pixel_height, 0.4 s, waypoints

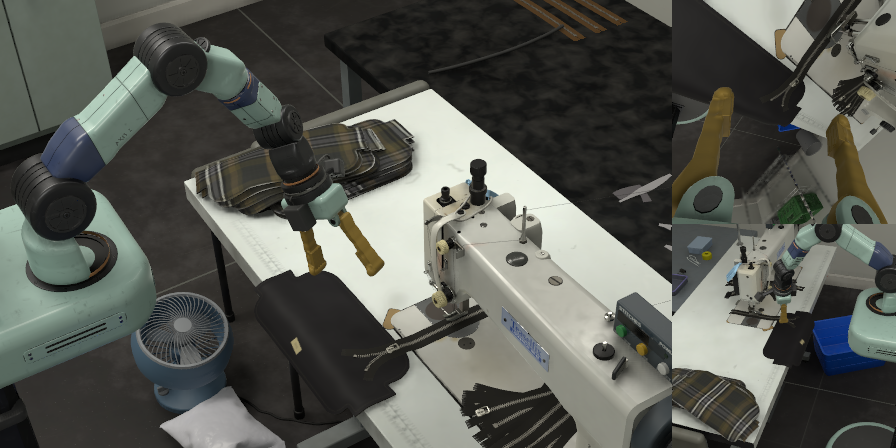R -56 1054 1186, 34 91 -25, 73 -42 -53, 100. Camera 1184, -4 64 77, 100 6 0

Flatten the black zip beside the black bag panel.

done
